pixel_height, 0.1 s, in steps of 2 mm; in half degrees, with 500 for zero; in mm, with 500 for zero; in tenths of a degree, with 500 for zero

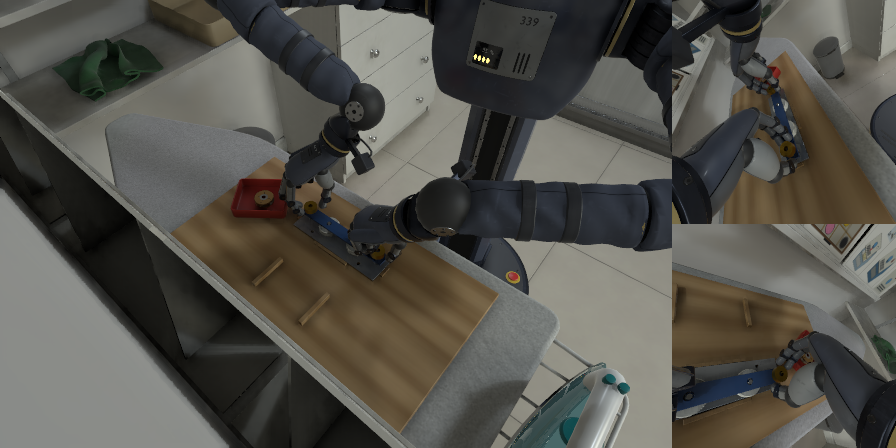R -80 601 535, 0 100 1, -99 0 -16, 29, tips 15 25 124, 24 68 126, 6 69 125, -10 43 56, -22 41 51. L 44 601 425, 1 100 0, 80 -1 -60, 28, tips 15 -25 124, 24 -68 126, 6 -67 126, -10 -43 56, -22 -41 51. Base. Camera 1536, -4 78 63, 100 5 0

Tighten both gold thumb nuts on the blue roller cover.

R310204468500463500504t500498500i500503500m500502500r500498504l500498505 L378249467500462500506t500502500i500496499m500496499r500502505l500502505 B500500500
